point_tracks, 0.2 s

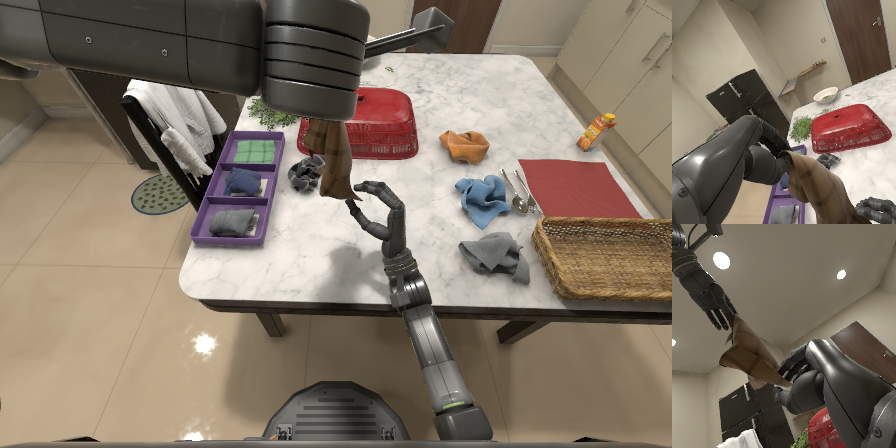R 39 -52 575, -81 -56 14, 51 -80 -31, 16, tips 15 33 124, 21 64 125, 4 64 126, -13 64 122, -28 66 109. L -22 -178 418, 4 19 98, 28 94 -19, 0, tips 17 -46 121, 22 -58 125, 4 -53 124, -12 -51 121, -28 -53 109. Base. Head 0 52. Camera 642, 0 -60 -80
0: (407.1, 231.2, 0.559)
1: (350.1, 203.8, 0.581)
2: (359.8, 188.4, 0.570)
3: (0.015, 0.033, 0.124)
4: (0.021, 0.064, 0.125)
5: (0.004, 0.064, 0.126)
6: (-0.013, 0.064, 0.122)
7: (-0.028, 0.066, 0.109)
10: (308.2, 24.6, 0.300)
11: (321.2, 102.8, 0.416)
12: (317.3, 90.6, 0.419)
13: (0.017, -0.046, 0.121)
14: (0.022, -0.058, 0.125)
15: (0.004, -0.053, 0.124)
16: (-0.012, -0.051, 0.121)
17: (-0.028, -0.053, 0.109)
base: (0.000, 0.000, 0.000)
head: (0.001, 0.906)

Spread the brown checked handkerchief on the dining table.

0: (407.1, 231.2, 0.559)
1: (351.1, 202.1, 0.580)
2: (358.7, 190.1, 0.571)
3: (0.016, 0.037, 0.123)
4: (0.021, 0.061, 0.125)
5: (0.004, 0.062, 0.125)
6: (-0.013, 0.060, 0.122)
7: (-0.028, 0.062, 0.109)
10: (308.2, 24.6, 0.300)
11: (321.1, 102.7, 0.416)
12: (317.3, 90.6, 0.420)
13: (0.018, -0.066, 0.111)
14: (0.020, -0.040, 0.118)
15: (0.005, -0.048, 0.121)
17: (-0.027, -0.054, 0.109)
head: (-0.001, 0.904)
